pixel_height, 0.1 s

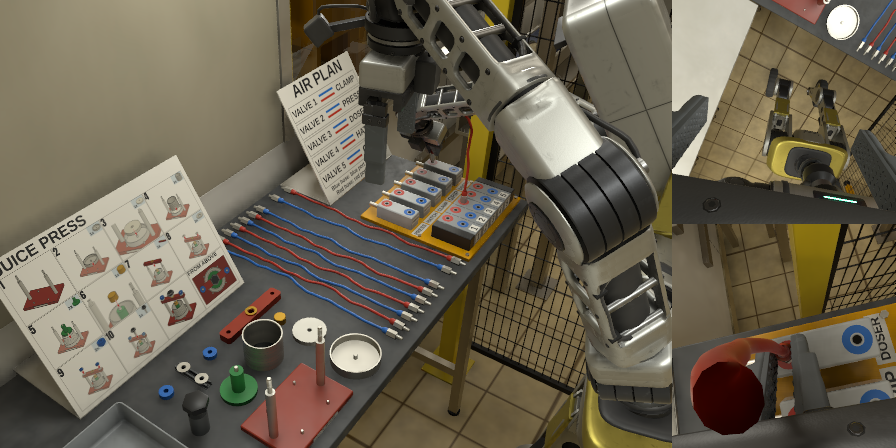R 245 865 1466, 36 81 47, 81 -2 -59, 13. L 64 389 666, 0 100 0, 35 0 93, 110. Base. Camera 952, 0 60 80, 100 0 0

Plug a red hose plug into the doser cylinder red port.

R431151080500500500487 L390145563 B500500500
